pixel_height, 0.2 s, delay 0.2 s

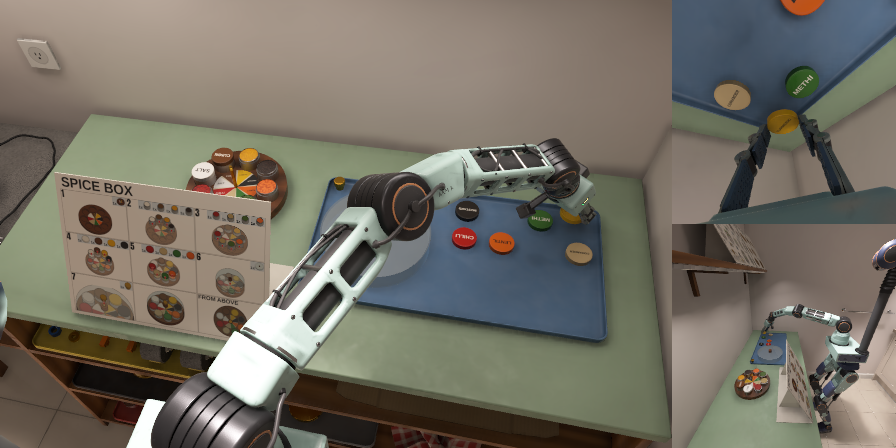R 440 977 783, 42 84 34, -63 0 78, 50. Base. Camera 1043, -4 79 61, 100 6 0

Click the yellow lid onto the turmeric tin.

R531189099499470500491 B500500500
